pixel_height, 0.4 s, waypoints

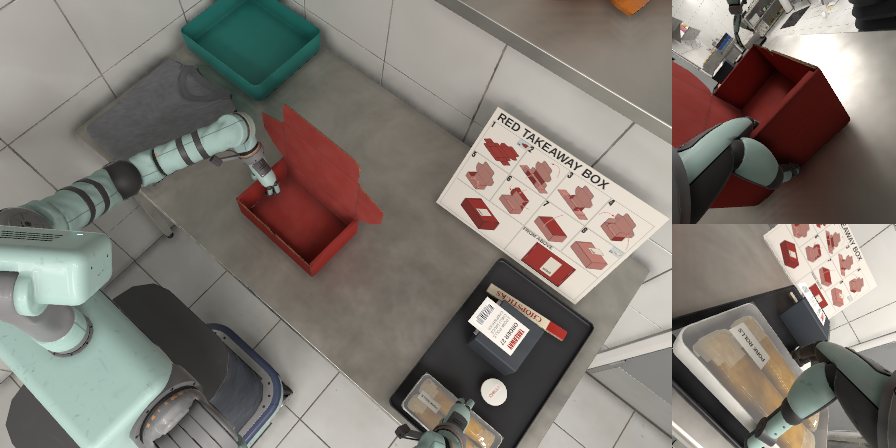R 260 1141 34, 10 99 -9, 65 1 76, 81, tips 12 -16 101, 18 90 103, 3 88 105. L -172 1168 604, -6 100 6, -75 -9 65, 4, tips 14 -31 104, 19 -47 104, 4 -49 103. Base. Camera 1185, 1 92 40, 100 -1 0

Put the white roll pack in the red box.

R448404117500500500497t500525506i500486504m500491501 L265189016500500500496t503478490i497513495m500505498 B500500500
